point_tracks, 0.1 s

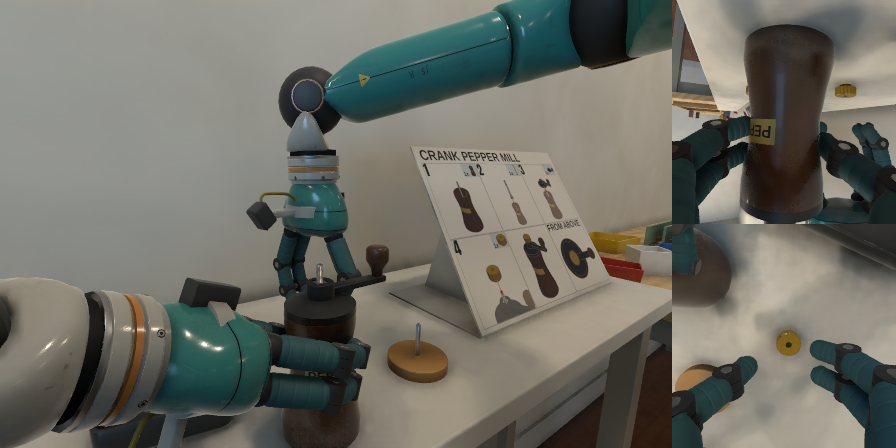R -23 96 398, 1 98 18, -73 -11 68, 42, tips 0 -30 146, 12 28 147, -12 29 146. L -17 108 280, 57 28 77, -78 -10 62, 47, tips 0 32 145, 12 -31 146, -12 -33 146. Base. Camera 230, 0 -99 -17
0: (313.4, 204.3, 0.376)
1: (334.1, 308.2, 0.377)
2: (299.7, 294.4, 0.419)
3: (0.000, -0.030, 0.146)
4: (0.012, 0.028, 0.147)
5: (-0.012, 0.029, 0.146)
10: (187.5, 352.3, 0.187)
11: (289.0, 336.0, 0.300)
12: (346.3, 361.8, 0.259)
13: (0.000, 0.032, 0.145)
14: (0.012, -0.031, 0.146)
15: (-0.012, -0.033, 0.146)
base: (0.000, 0.000, 0.000)

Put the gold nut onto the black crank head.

0: (314.0, 222.5, 0.384)
1: (333.5, 324.6, 0.384)
2: (299.8, 309.0, 0.426)
4: (0.012, 0.028, 0.146)
10: (187.4, 353.7, 0.187)
11: (294.6, 339.1, 0.296)
12: (338.8, 359.3, 0.264)
13: (0.000, 0.000, 0.134)
14: (0.012, -0.006, 0.140)
15: (-0.012, -0.008, 0.139)
